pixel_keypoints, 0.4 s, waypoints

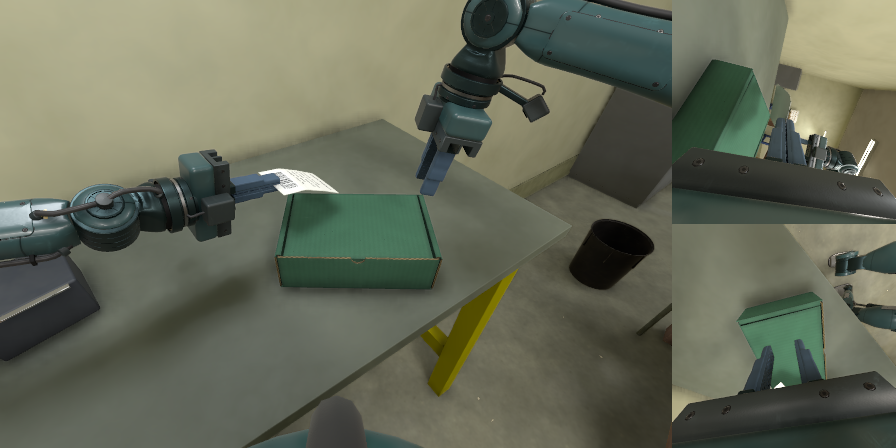R 135 -67 479, -18 73 66, -3 67 -75, 30. L -100 -62 489, 76 -27 59, 16 -81 -57, 0. Base. Head 0 42. Camera 434, 0 -74 -67

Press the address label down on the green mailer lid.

R624313500 L373437590457437508455449505 B500500500
